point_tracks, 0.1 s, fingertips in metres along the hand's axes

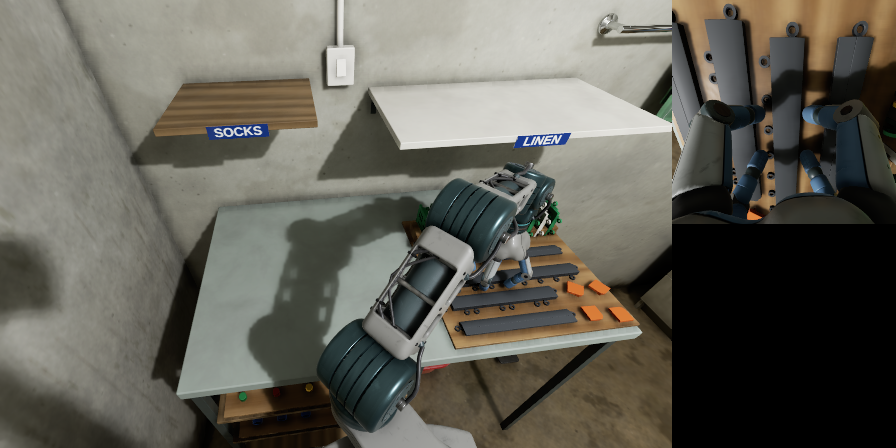R 397 128 810, 1 77 63, 61 -51 61, 71, tips 0 -45 158, 45 0 157, 0 45 157, -45 0 157. Base. Camera 1495, 0 -74 -67
0: (504.8, 238.1, 0.734)
1: (483.7, 283.8, 0.783)
2: (494.7, 262.4, 0.838)
3 thumb: (0.000, -0.045, 0.158)
4 index: (0.045, 0.000, 0.157)
5 middle: (0.000, 0.045, 0.157)
6 ring: (-0.045, 0.000, 0.157)
base: (0.000, 0.000, 0.000)

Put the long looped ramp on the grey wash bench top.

0: (504.5, 238.7, 0.736)
1: (483.4, 284.3, 0.784)
2: (494.4, 262.9, 0.840)
3 thumb: (0.000, -0.045, 0.157)
